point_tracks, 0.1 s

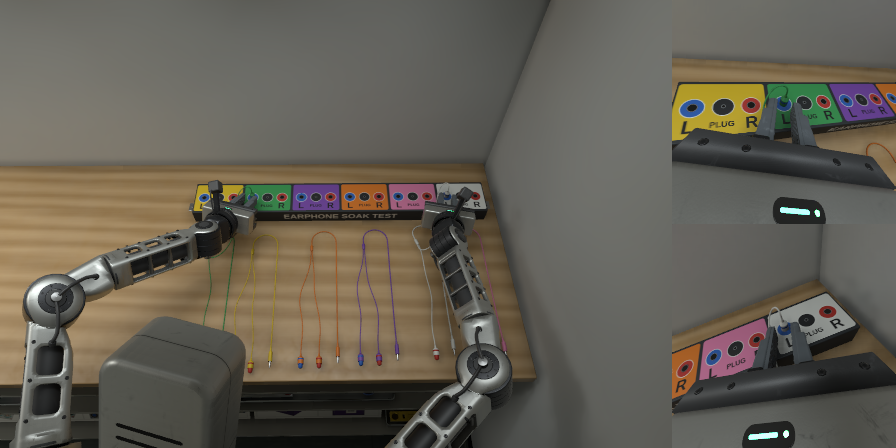R 269 -60 1154, 19 -49 85, 98 17 -12, 20. L -213 -57 1149, 25 -42 87, 96 23 -16, 20. Base. Camera 977, 1 -57 -82
0: (446.9, 222.3, 1.051)
1: (438.1, 196.8, 1.156)
2: (454.6, 199.6, 1.151)
10: (224.1, 219.9, 1.044)
11: (254.2, 201.0, 1.146)
12: (238.8, 197.3, 1.152)
base: (0.000, 0.000, 0.000)

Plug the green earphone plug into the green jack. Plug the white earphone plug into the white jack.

0: (448.8, 227.4, 1.007)
1: (437.9, 206.7, 1.119)
2: (455.0, 209.6, 1.114)
10: (215.3, 224.0, 1.002)
11: (246.6, 210.2, 1.110)
12: (230.7, 206.3, 1.116)
